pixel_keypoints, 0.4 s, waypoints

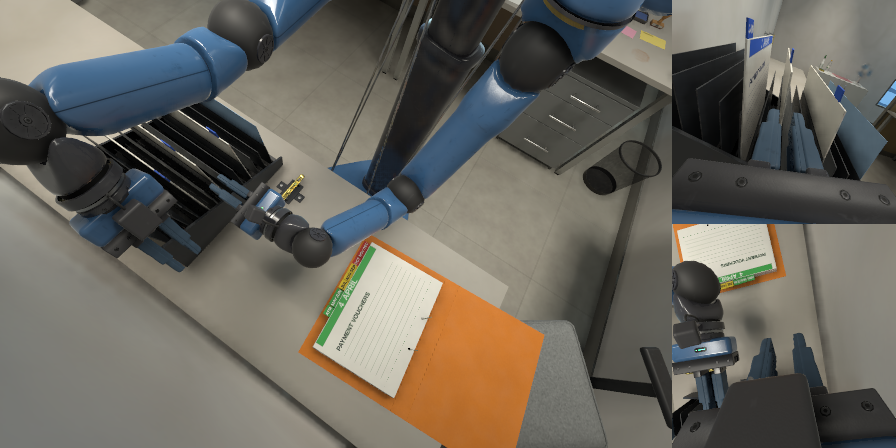R -225 43 435, 32 60 73, -55 75 -38, 22. L -228 -76 596, -82 -54 18, 57 -80 20, 13. Base. Camera 760, 11 -37 -92

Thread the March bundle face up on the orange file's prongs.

R274461500356526500335560500 L402459521363404521352423521 B500500500
